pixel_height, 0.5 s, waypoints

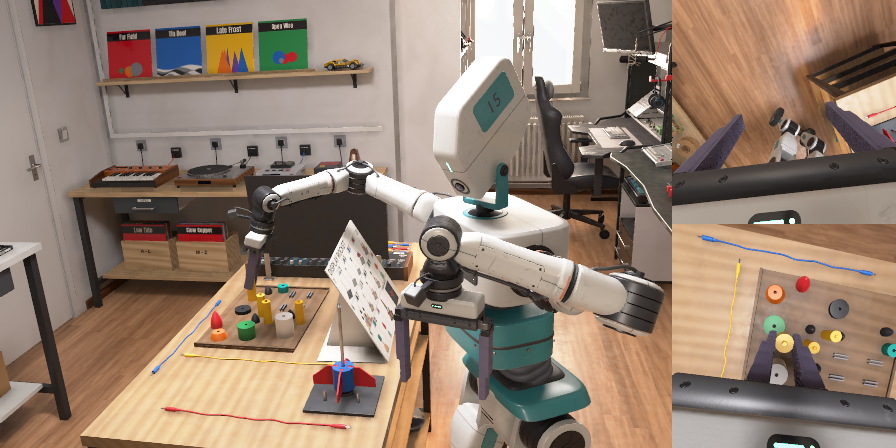R -294 718 1725, -28 96 6, 19 -1 98, 24. L 142 607 971, 0 100 1, -88 0 48, 128. Base. Camera 890, -2 31 95, 100 7 0

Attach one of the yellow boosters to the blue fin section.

R290272247499446499476 L443380283500500500500
